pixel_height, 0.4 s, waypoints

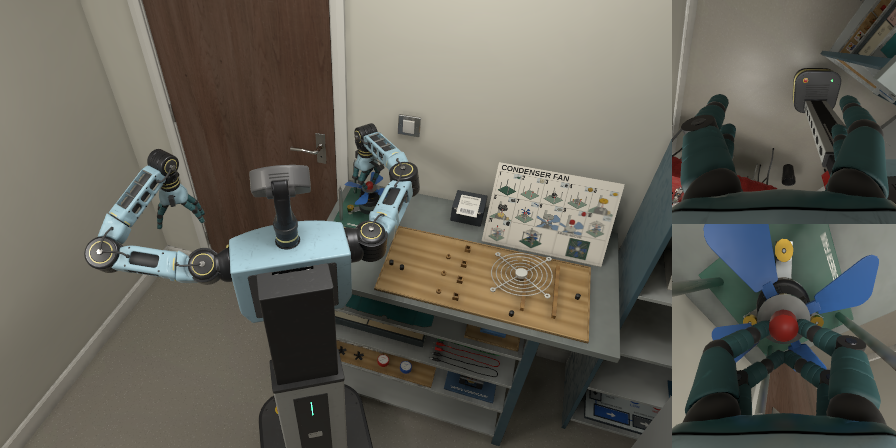R 70 1312 1625, 0 100 -1, -75 0 -66, 21, tips 18 -19 130, 19 19 130, -19 5 126, -19 -5 125. L -535 1143 1258, 0 100 0, 98 0 18, 112, tips 19 66 131, 19 -66 131, -19 -66 131, -19 66 131. Base. Camera 1457, -2 69 73, 100 4 0

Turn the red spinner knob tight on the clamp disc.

R366181146501524500485t501524489i500465480m500480487r500520487 L180218313r500500500 B500500500
